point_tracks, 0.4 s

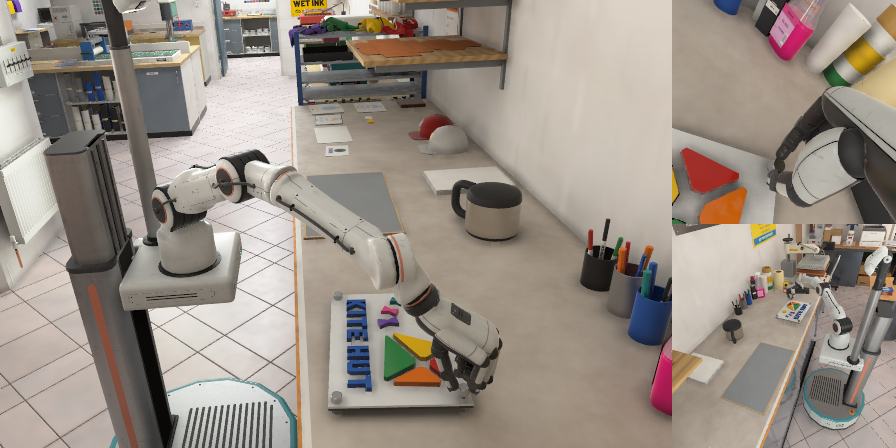R 238 294 997, 5 90 43, 97 7 -25, 6, tips 22 46 176, 22 85 178, 9 63 93, -14 59 83, -31 58 75. Base. Camera 764, -4 -90 -43
0: (467.3, 329.2, 0.946)
1: (456.5, 381.5, 1.000)
2: (471.1, 383.5, 0.994)
3: (0.022, 0.046, 0.176)
4: (0.022, 0.085, 0.178)
5: (0.009, 0.063, 0.093)
6: (-0.014, 0.059, 0.083)
7: (-0.031, 0.058, 0.075)
base: (0.000, 0.000, 0.000)

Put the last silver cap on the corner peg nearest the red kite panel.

0: (467.5, 330.7, 0.950)
1: (458.4, 383.0, 1.004)
2: (469.5, 384.5, 0.999)
3: (0.023, 0.053, 0.175)
4: (0.023, 0.080, 0.176)
6: (-0.014, 0.060, 0.083)
7: (-0.030, 0.058, 0.075)
